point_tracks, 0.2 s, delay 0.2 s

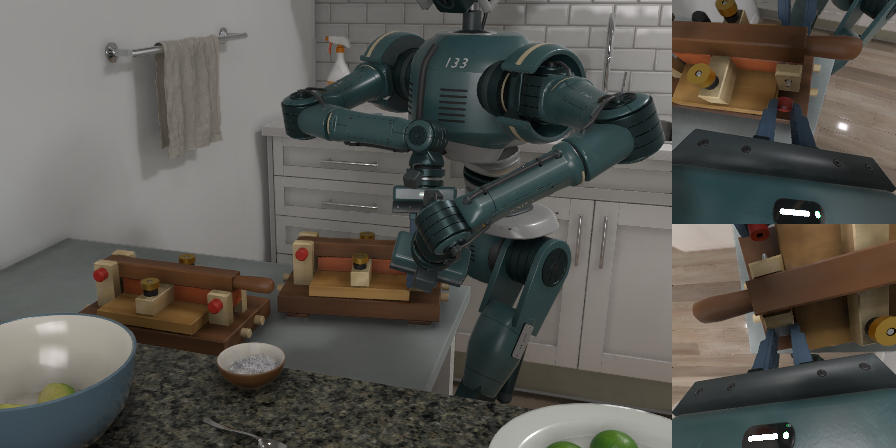R 155 53 1329, -3 100 6, -99 -4 15, 19. L 137 94 1209, -5 43 90, 96 26 -8, 19. Base. Camera 543, -1 -95 -31
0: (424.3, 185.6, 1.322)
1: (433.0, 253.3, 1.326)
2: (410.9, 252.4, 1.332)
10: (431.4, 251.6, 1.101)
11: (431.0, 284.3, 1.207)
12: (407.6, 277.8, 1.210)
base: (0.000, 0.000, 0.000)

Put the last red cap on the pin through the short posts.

0: (424.3, 185.5, 1.322)
1: (427.6, 253.0, 1.328)
2: (416.3, 252.5, 1.331)
10: (431.8, 249.9, 1.108)
11: (425.6, 281.1, 1.215)
12: (412.9, 277.6, 1.216)
